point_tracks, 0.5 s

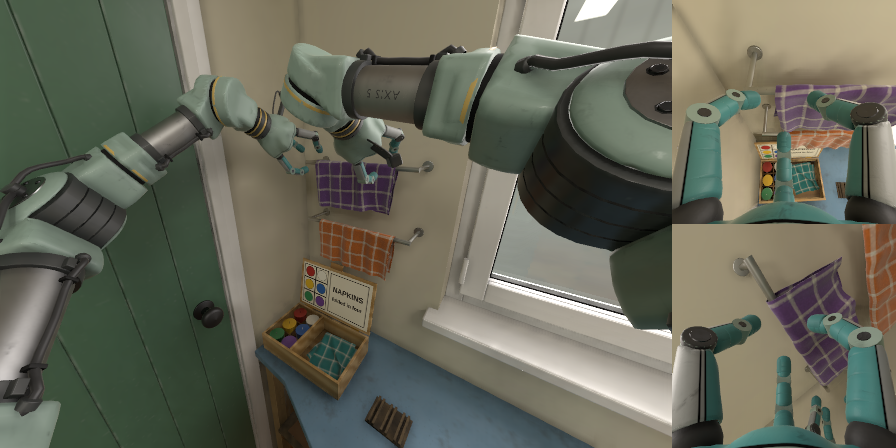R 87 -142 486, 47 12 88, -85 33 41, 56, tips 0 -36 147, 31 18 147, -31 18 146. L -76 -184 599, 53 15 83, 82 -31 -47, 56, tips 0 36 147, 31 -18 147, -31 -18 147. Base. Head 16 20. Camera 671, 0 -94 -35
0: (353.4, 131.1, 0.381)
1: (391.9, 149.3, 0.470)
2: (359.7, 165.2, 0.501)
3: (0.000, -0.036, 0.147)
4: (0.031, 0.018, 0.147)
5: (-0.031, 0.018, 0.146)
10: (271.9, 132.6, 0.499)
11: (317.6, 147.6, 0.581)
12: (295.9, 160.6, 0.617)
13: (0.000, 0.036, 0.147)
14: (0.031, -0.018, 0.147)
15: (-0.031, -0.018, 0.147)
base: (0.000, 0.000, 0.000)
head: (0.280, 0.350)

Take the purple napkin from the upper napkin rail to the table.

0: (354.6, 129.2, 0.383)
1: (392.7, 147.5, 0.473)
2: (360.6, 163.4, 0.504)
3: (0.000, -0.035, 0.147)
5: (-0.031, 0.017, 0.146)
10: (273.8, 131.3, 0.501)
11: (319.0, 146.2, 0.583)
12: (297.3, 159.1, 0.619)
